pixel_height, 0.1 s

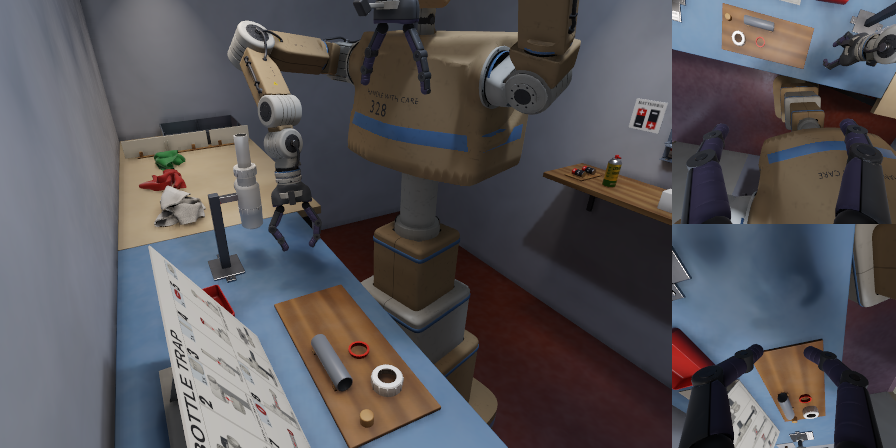R -105 493 862, 9 98 -20, 98 -6 17, 47, tips 0 -32 146, 0 31 147. L 101 121 792, 0 100 0, -64 0 77, 126, tips 0 75 146, 0 -74 147. Base. Camera 592, -1 46 89, 100 3 0

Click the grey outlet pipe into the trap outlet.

R298250077493472504501t500500500i500500500 L393081471 B500500500
